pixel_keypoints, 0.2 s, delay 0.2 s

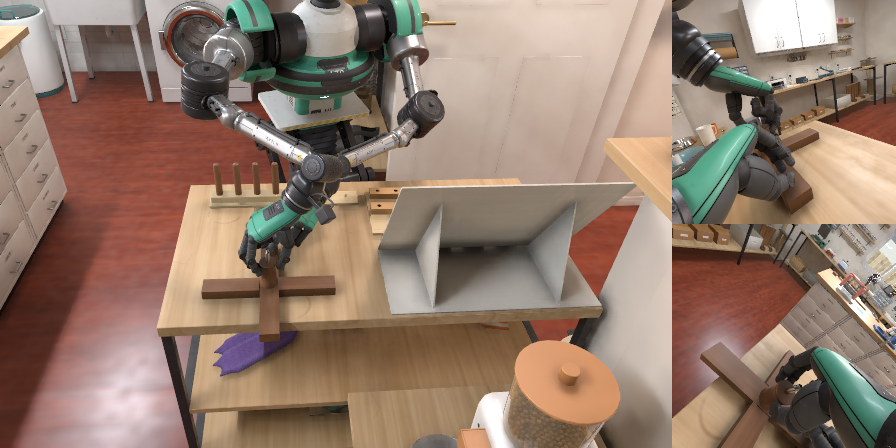R -127 79 1027, -3 79 61, -97 13 -22, 27, tips 16 27 124, 24 68 126, 6 69 126, -10 43 56, -22 42 51. L -140 43 1126, -57 79 22, 11 -20 97, 4, tips 15 -38 124, 24 -57 125, 6 -57 125, -10 -40 66, -22 -39 59. Base. Camera 757, 3 -80 -61

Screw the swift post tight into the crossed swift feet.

R430486502441547518425575486t499493500i500506500m500506499r500498506l500499504 L464466504435531510431537498t495514502i500501500m500500500r500500500l500500500 B500500500
